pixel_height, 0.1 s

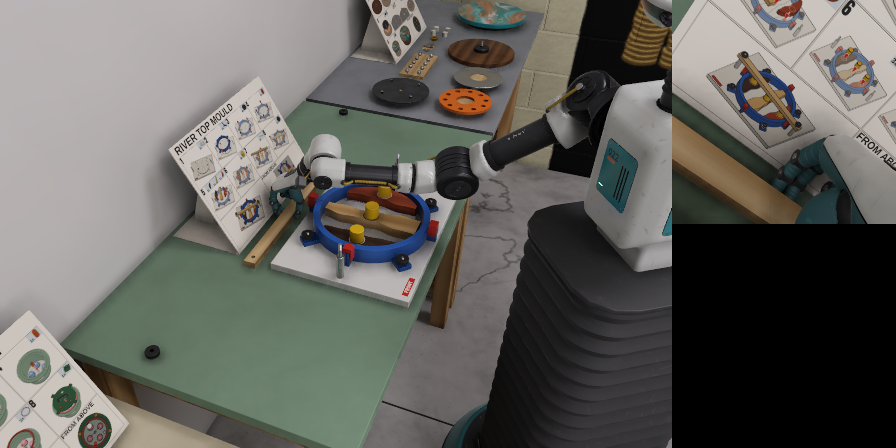R -133 953 1274, 0 100 0, -93 0 38, 28, tips 15 23 125, 24 66 125, 7 65 126, -10 40 66, -21 40 59. Base. Camera 970, 0 61 79, 100 1 0

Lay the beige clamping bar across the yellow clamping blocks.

R287211016500500500482t502524493i499486497m499491496r500500498l500500498 B500500500
